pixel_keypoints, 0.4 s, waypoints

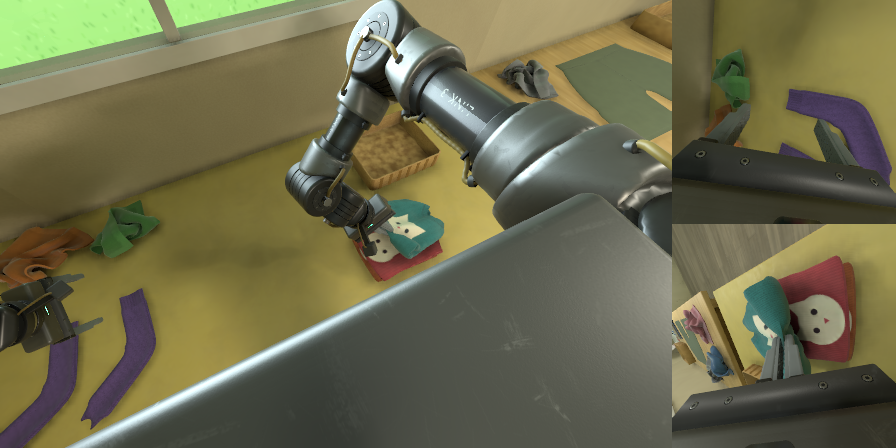R 127 12 723, 58 25 78, -72 61 33, 5. L -524 159 598, -5 1 100, 39 92 1, 90. Base. Head -26 60. Camera 1566, 0 -50 -87

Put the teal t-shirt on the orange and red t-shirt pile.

R510509535541518526536524524 L190640499260646499240578499 B500500500
